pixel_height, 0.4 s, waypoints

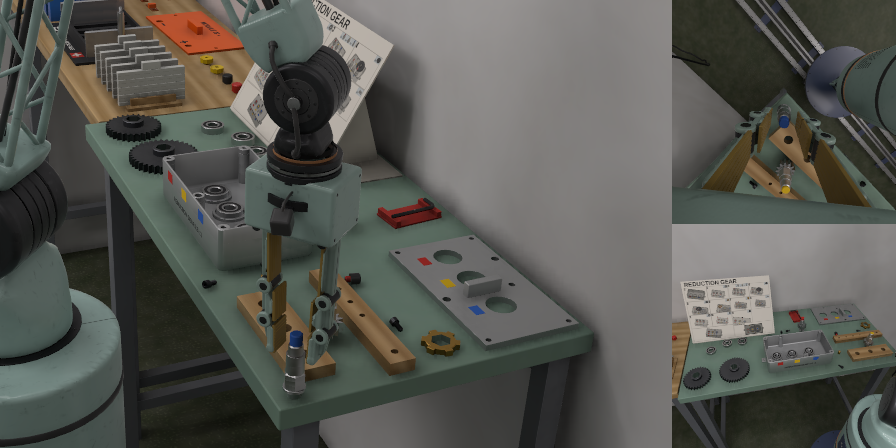R -11 774 1168, 0 100 0, -90 0 43, 44. Base. Camera 869, 2 46 89, 100 -5 0

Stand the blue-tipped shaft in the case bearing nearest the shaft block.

R295336094500499499462 B500500500
